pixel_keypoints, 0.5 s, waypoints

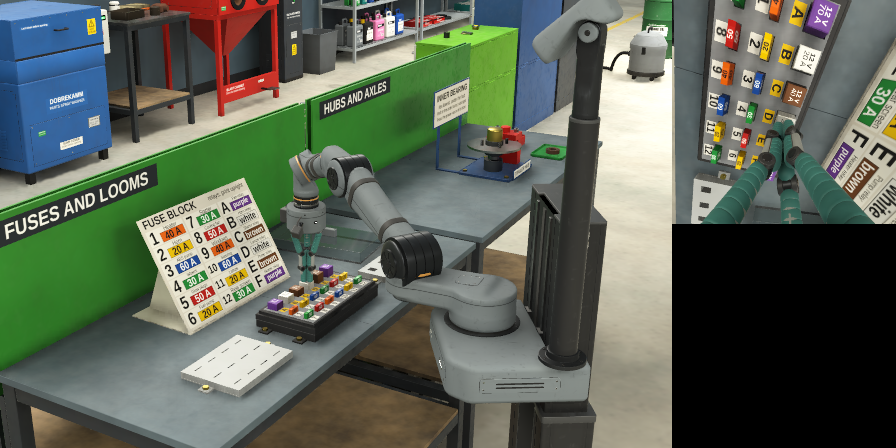R -76 137 2460, 0 93 36, -87 17 -45, 2. Base. Camera 1875, 0 -94 -35

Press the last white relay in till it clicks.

R474501505477565504472566505
